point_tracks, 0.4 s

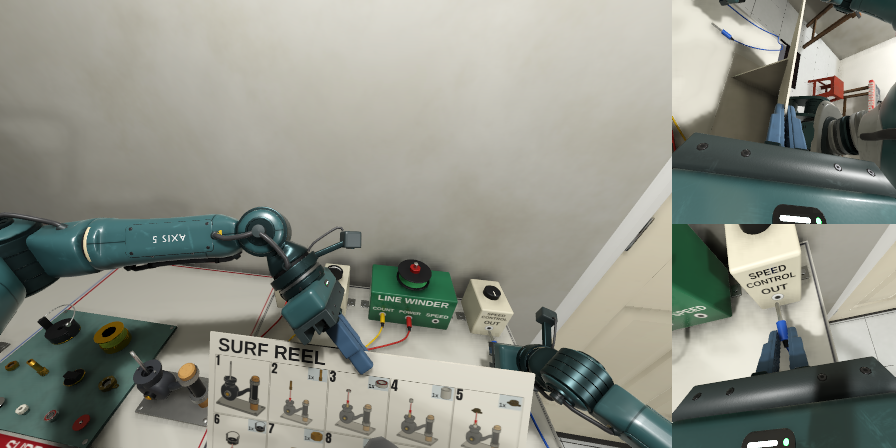R 360 280 565, 9 29 95, 99 9 -12, 13. L 34 176 336, 61 80 -1, -12 7 -99, 3. Base. Camera 591, 0 -83 -56
0: (534.0, 362.9, 0.451)
1: (490.8, 349.4, 0.567)
2: (506.7, 351.6, 0.563)
10: (305.3, 284.4, 0.338)
11: (360.6, 363.0, 0.325)
12: (360.9, 352.7, 0.348)
base: (0.000, 0.000, 0.000)

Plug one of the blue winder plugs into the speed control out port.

0: (533.0, 361.9, 0.453)
1: (493.2, 349.0, 0.568)
2: (503.0, 350.4, 0.566)
10: (305.4, 284.7, 0.338)
11: (360.6, 362.6, 0.327)
12: (360.9, 353.5, 0.346)
